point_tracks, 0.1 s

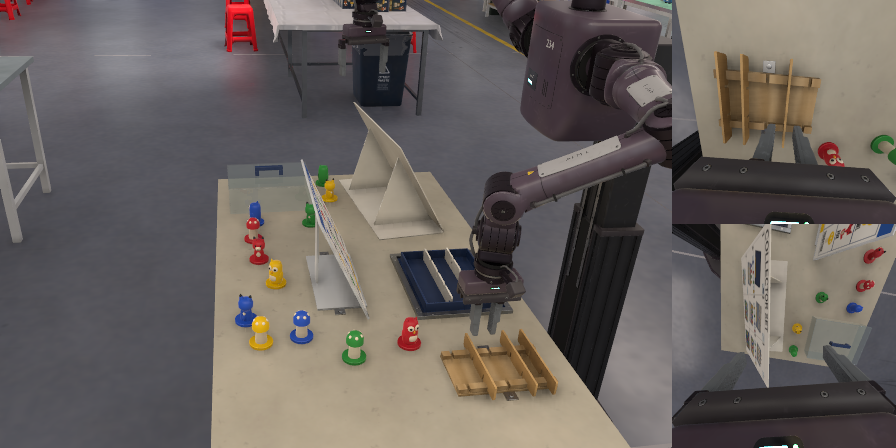R 74 -425 1761, -3 89 46, -92 16 -37, 110. L 286 201 1243, -2 89 46, -99 5 -15, 24. Base. Camera 840, 3 -89 -46
0: (363.8, 23.6, 1.706)
1: (382.7, 66.9, 1.784)
2: (340.2, 70.4, 1.737)
10: (490.6, 273.9, 1.187)
11: (471.2, 327.3, 1.239)
12: (493.1, 325.6, 1.246)
base: (0.000, 0.000, 0.000)

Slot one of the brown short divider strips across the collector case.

0: (363.7, 23.6, 1.706)
1: (382.7, 66.9, 1.784)
2: (340.1, 70.4, 1.737)
10: (491.5, 277.6, 1.174)
11: (472.0, 331.6, 1.225)
12: (494.1, 329.9, 1.232)
